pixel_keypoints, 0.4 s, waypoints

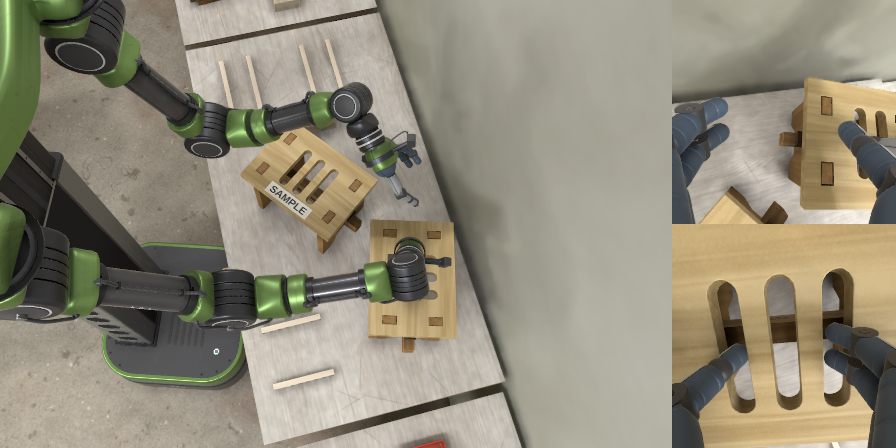R 173 117 1401, 15 37 92, -4 93 -37, 61, tips 0 -37 145, 12 41 146, -12 40 146. L 171 -97 1378, 64 41 65, -4 86 -50, 89, tips 0 54 146, 12 -52 147, -12 -53 147. Base. Camera 1535, 1 -36 -93

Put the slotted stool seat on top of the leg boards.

R573553475575553476576601478t500499500i500499500m500500500 L538364515570439504568383515t500500500i500500500m500500500
